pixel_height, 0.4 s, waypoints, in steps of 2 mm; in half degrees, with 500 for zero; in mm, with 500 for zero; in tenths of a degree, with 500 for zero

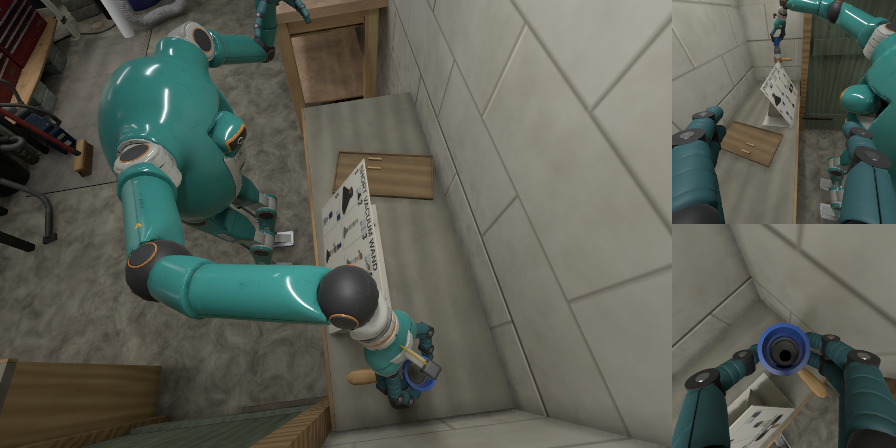R 86 551 1, 43 84 -34, -60 -1 -80, 41, tips 0 -30 145, 12 29 147, -12 28 146. L -197 502 888, 25 32 -91, -97 11 -22, 126, tips 0 75 145, 12 -74 147, -12 -74 147. Base. Camera 1697, -8 89 44, 100 8 0

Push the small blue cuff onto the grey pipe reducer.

R416370570500500500485t500533486i500472490m500473491 B500500500
